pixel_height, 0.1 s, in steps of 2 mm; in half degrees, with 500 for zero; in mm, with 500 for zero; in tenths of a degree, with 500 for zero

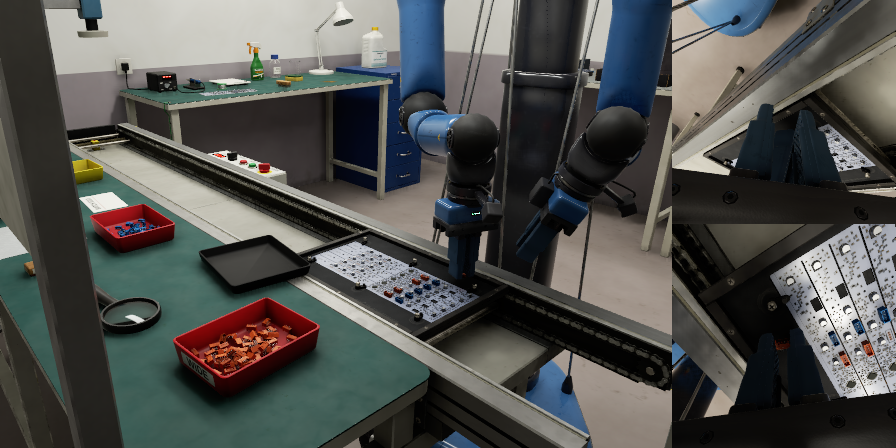R 212 410 832, 0 100 -1, -93 0 -36, 13. L 312 363 814, -35 90 26, -29 16 -94, 21. Base. Camera 1215, 0 37 93, 100 0 0

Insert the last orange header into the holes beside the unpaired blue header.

R454259410494496494487 L511247425516469492500 B500500500
